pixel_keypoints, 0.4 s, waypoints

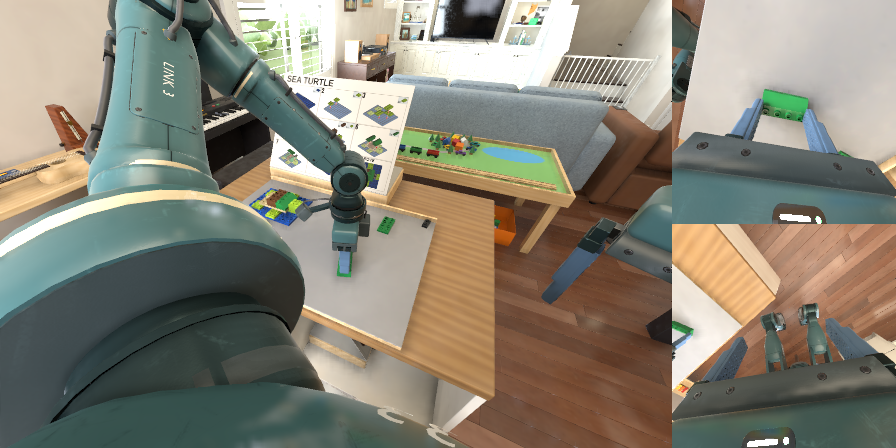R 260 98 222, 0 76 64, 61 51 -60, 110. L 22 73 568, 0 77 64, 12 -63 76, 57. Base. Head 52 40. Camera 465, 0 -77 -64

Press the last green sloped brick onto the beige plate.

R903515501 L505456473506509471502541483 B500500500
